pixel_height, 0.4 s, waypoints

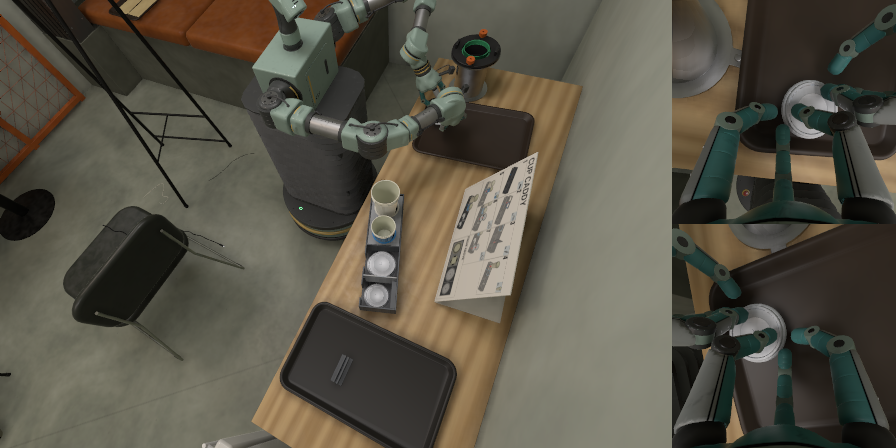R 267 1083 952, 16 86 49, 39 40 -83, 21, tips 0 -18 146, 16 9 146, -16 11 147. L 239 1082 1030, 42 87 -25, 24 -37 -90, 20, tips 0 18 147, 15 -9 147, -15 -10 147. Base. Camera 1130, -13 89 44, 99 15 0

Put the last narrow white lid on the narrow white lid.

R441120046502521514498t500500500i500500500m501490498 L435104051500521512498t500500499i500500500m500509499 B500500500
